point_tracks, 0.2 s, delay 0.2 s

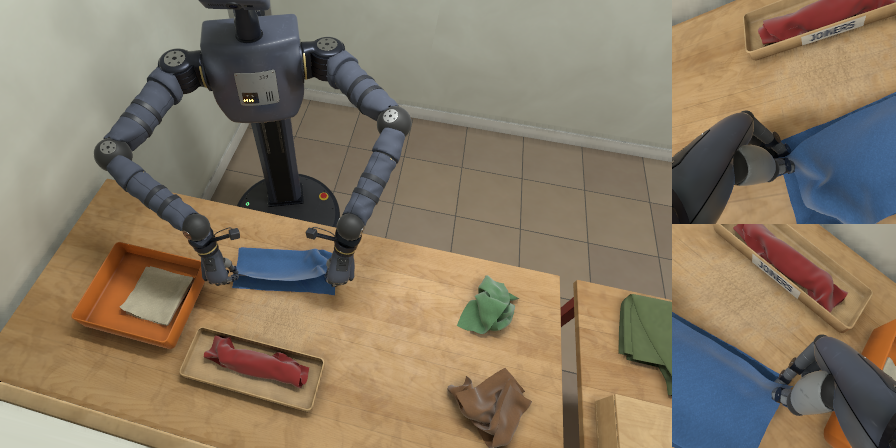R -308 154 1286, 26 23 94, 0 97 -24, 0, tips 15 39 125, 17 53 126, 6 45 63, -10 43 56, -22 42 51. L -22 153 1282, -23 23 94, 1 -97 24, 0, tips 15 -44 125, 21 -54 126, 4 -49 126, -13 -47 121, -28 -48 110. Base. Camera 1219, -1 -53 -85
0: (212.7, 268.6, 1.174)
1: (234.0, 270.3, 1.289)
2: (233.6, 276.9, 1.284)
3: (0.015, 0.039, 0.125)
4: (0.017, 0.053, 0.126)
5: (0.006, 0.045, 0.063)
6: (-0.010, 0.043, 0.056)
7: (-0.022, 0.042, 0.051)
10: (337.1, 268.3, 1.168)
11: (327.7, 270.1, 1.284)
12: (327.6, 276.7, 1.279)
13: (0.015, -0.044, 0.125)
14: (0.021, -0.054, 0.126)
15: (0.004, -0.049, 0.126)
16: (-0.013, -0.047, 0.121)
17: (-0.028, -0.048, 0.110)
base: (0.000, 0.000, 0.000)

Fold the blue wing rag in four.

0: (213.9, 276.9, 1.185)
1: (235.0, 277.1, 1.300)
2: (234.6, 283.7, 1.296)
3: (0.016, 0.054, 0.120)
4: (0.019, 0.038, 0.120)
7: (-0.021, 0.042, 0.051)
10: (337.0, 276.8, 1.179)
11: (327.7, 277.0, 1.296)
12: (327.6, 283.5, 1.291)
13: (0.017, -0.062, 0.119)
14: (0.020, -0.041, 0.122)
15: (0.005, -0.044, 0.123)
16: (-0.013, -0.047, 0.122)
